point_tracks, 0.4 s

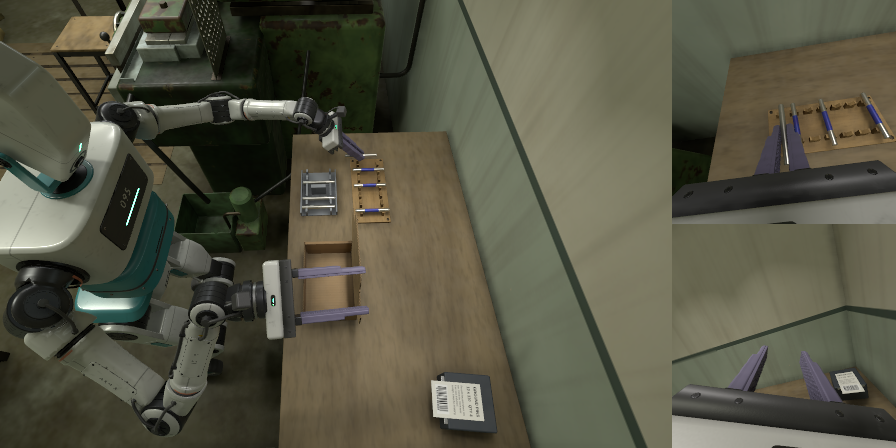R 42 119 611, 99 -7 13, 8 100 -6, 60. L 81 -237 1170, 66 36 66, 3 86 -50, 11. Base. Camera 965, 0 -51 -86
0: (291.3, 295.7, 0.596)
1: (356.8, 266.9, 0.613)
2: (360.5, 311.6, 0.609)
10: (335.7, 135.2, 1.091)
11: (358.9, 157.4, 1.162)
12: (358.3, 150.4, 1.178)
base: (0.000, 0.000, 0.000)

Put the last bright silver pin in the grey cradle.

0: (291.3, 295.6, 0.596)
1: (356.8, 266.9, 0.613)
2: (360.4, 311.6, 0.609)
10: (308.1, 140.1, 1.076)
11: (333.2, 162.0, 1.148)
12: (333.0, 155.6, 1.163)
